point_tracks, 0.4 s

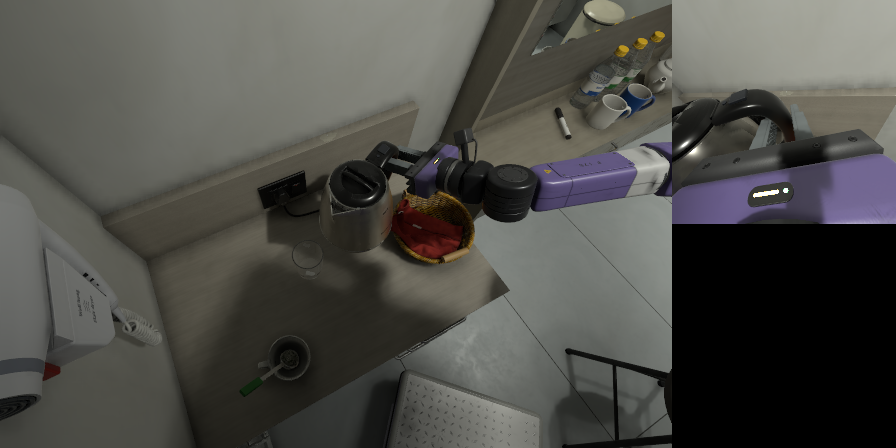R 99 -147 712, -71 -37 59, 66 -65 38, 25. Camera 806, 2 -47 -88
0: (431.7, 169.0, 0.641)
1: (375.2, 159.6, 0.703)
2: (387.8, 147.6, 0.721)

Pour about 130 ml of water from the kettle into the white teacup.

0: (419.5, 169.4, 0.628)
1: (360.9, 164.9, 0.684)
2: (365.0, 158.1, 0.692)
